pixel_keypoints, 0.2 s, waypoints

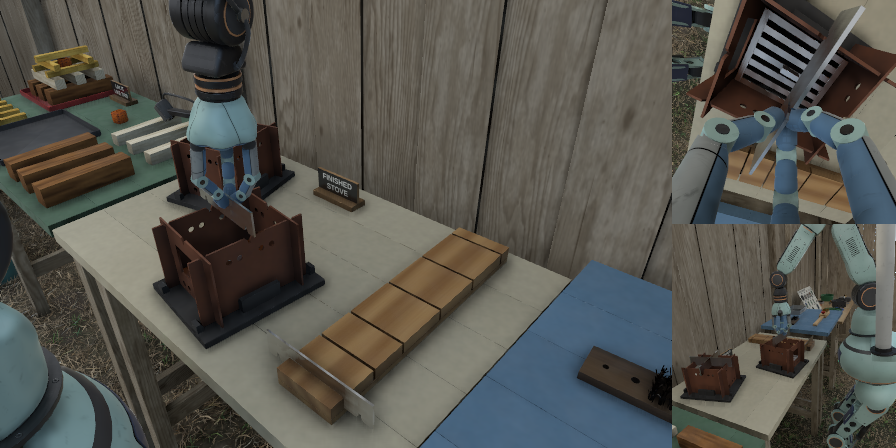R -154 -40 753, -3 84 54, 77 -32 55, 0, tips 0 -8 147, 6 6 145, -5 6 146. Base. Camera 543, -3 -84 -54

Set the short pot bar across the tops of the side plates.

R387347508385468504402460508t500516491i484489488m517488488
